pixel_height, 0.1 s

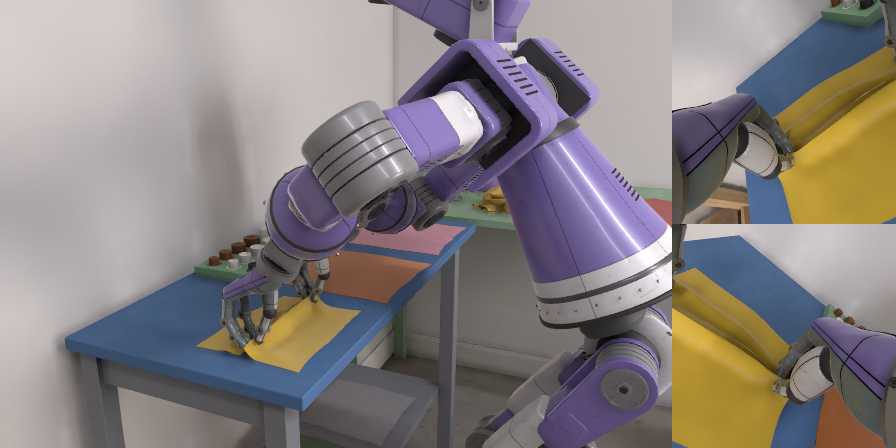R -59 456 1111, 0 100 0, -92 0 40, 1, tips 16 39 123, 21 54 125, 4 56 125, -12 50 122. L -142 455 942, 0 100 0, 88 0 -48, 1, tips 16 -41 123, 21 -55 125, 4 -59 124, -12 -53 122. Base. Camera 484, -1 27 96, 100 2 0

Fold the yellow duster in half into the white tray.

R309291035500500500499t500510496i500491497m500496499r500499500 L254331035500500500499t501492497i499509497m500499500r500500500 B500500500
